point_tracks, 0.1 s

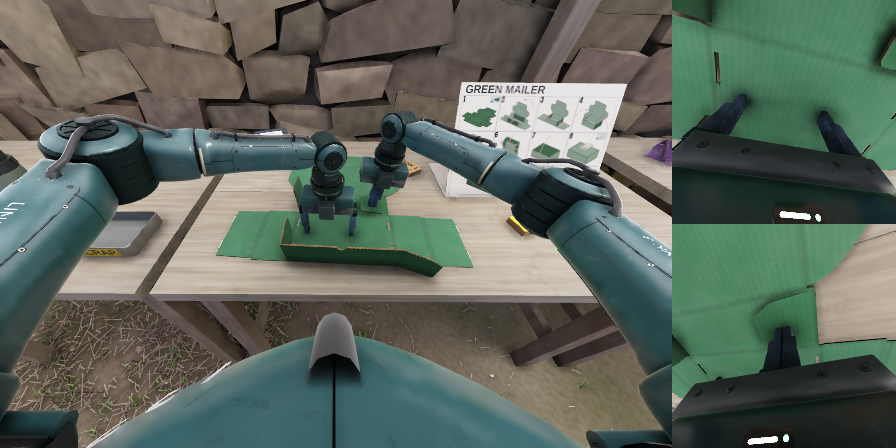R 103 -62 624, -15 69 71, 99 13 8, 0. L -17 14 561, 0 69 72, 100 5 -5, 100. Base. Head 0 46. Camera 1205, 0 -70 -71
0: (385.3, 162.8, 0.539)
1: (368.6, 200.3, 0.623)
2: (375.6, 201.4, 0.625)
10: (326.8, 190.1, 0.474)
11: (352.0, 229.6, 0.558)
12: (304.4, 227.3, 0.563)
base: (0.000, 0.000, 0.000)
head: (-0.006, 0.799)

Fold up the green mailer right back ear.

0: (391.3, 156.8, 0.523)
1: (370.2, 194.7, 0.610)
2: (386.8, 196.6, 0.612)
10: (326.8, 196.5, 0.488)
11: (351.6, 234.6, 0.570)
12: (304.8, 231.9, 0.577)
head: (-0.008, 0.799)
